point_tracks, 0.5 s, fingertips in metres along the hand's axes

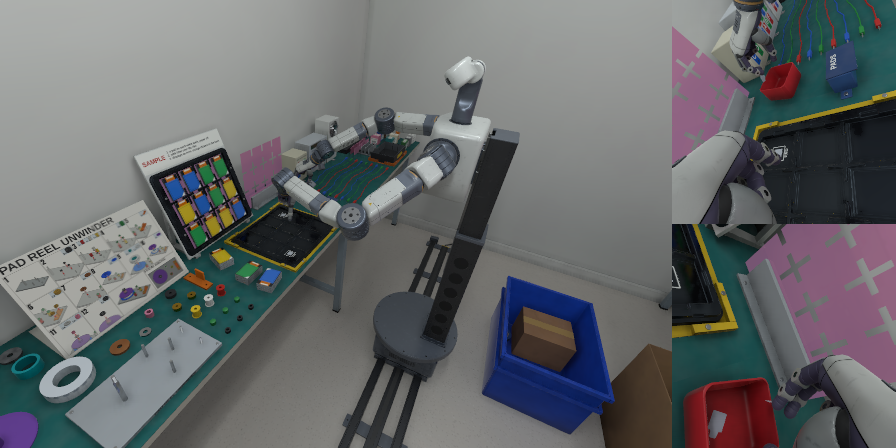R -171 -224 1694, -8 65 75, -100 -1 -10, 31, tips 15 24 124, 23 70 125, 6 70 126, -10 40 66, -21 39 60. L -191 -57 1369, -6 83 56, 5 56 -83, 70, tips 15 12 123, 16 -103 125, 6 -43 75, -10 -40 66, -21 -39 60. Base. Camera 854, 6 -83 -55
0: (302.6, 162.2, 1.604)
1: (307.3, 180.5, 1.696)
2: (297.5, 180.2, 1.691)
3 thumb: (0.015, 0.024, 0.124)
4 index: (0.023, 0.070, 0.125)
5 middle: (0.006, 0.070, 0.126)
6 ring: (-0.010, 0.040, 0.066)
7 little: (-0.021, 0.039, 0.060)
10: (289.5, 184.3, 1.302)
11: (289.2, 215.3, 1.332)
12: (290.5, 204.2, 1.406)
13 thumb: (0.015, 0.012, 0.123)
14 index: (0.016, -0.103, 0.125)
15 middle: (0.006, -0.043, 0.075)
16 ring: (-0.010, -0.040, 0.066)
17 little: (-0.021, -0.039, 0.060)
base: (0.000, 0.000, 0.000)

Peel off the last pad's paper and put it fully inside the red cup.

0: (301.0, 163.2, 1.592)
1: (305.8, 181.5, 1.685)
2: (296.0, 181.3, 1.680)
6 ring: (-0.010, 0.040, 0.067)
7 little: (-0.021, 0.039, 0.059)
10: (289.5, 184.2, 1.302)
11: (289.3, 215.3, 1.332)
12: (290.6, 204.1, 1.406)
14 index: (0.016, -0.105, 0.123)
15 middle: (0.007, -0.043, 0.075)
17 little: (-0.020, -0.039, 0.060)
base: (0.000, -0.014, 0.000)
